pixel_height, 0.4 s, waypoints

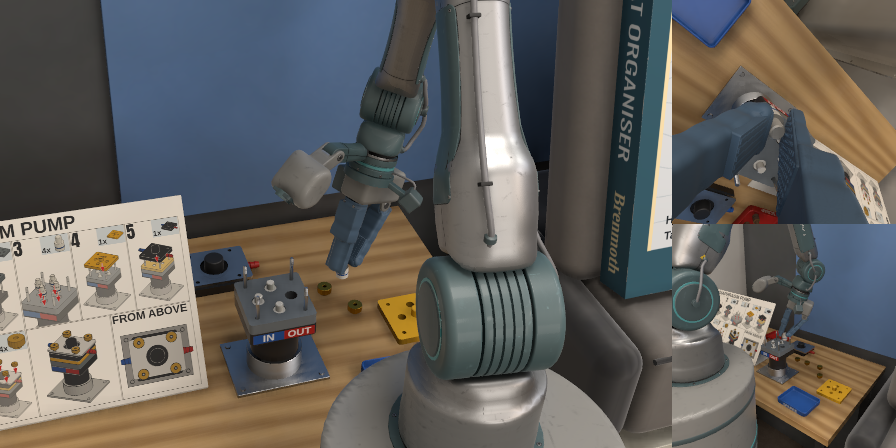R 46 849 1074, -25 94 -25, -68 -35 -65, 10. Base. Camera 1086, 3 59 81, 100 -5 0

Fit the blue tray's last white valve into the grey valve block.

R290253219500543502498 B500500500
